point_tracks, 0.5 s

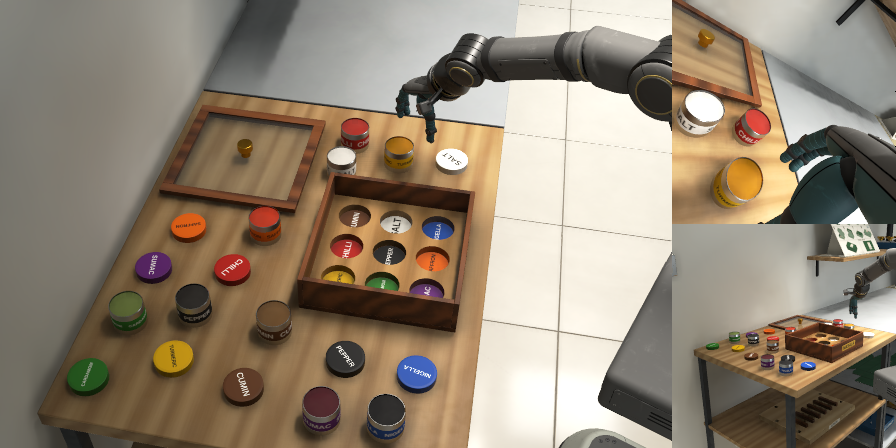R 138 -172 1507, 1 70 71, -53 -60 60, 69, tips 13 -1 105, 18 80 106, 3 80 105. Base. Camera 1887, -1 -70 -72
0: (419.7, 64.7, 1.422)
1: (430.6, 136.7, 1.481)
2: (400.7, 109.2, 1.534)
3: (0.013, -0.001, 0.105)
4: (0.018, 0.080, 0.106)
5: (0.003, 0.080, 0.105)
base: (0.000, 0.000, 0.000)

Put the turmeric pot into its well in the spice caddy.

0: (400.9, 79.6, 1.461)
1: (411.2, 149.3, 1.520)
2: (384.8, 120.9, 1.574)
4: (0.018, 0.079, 0.105)
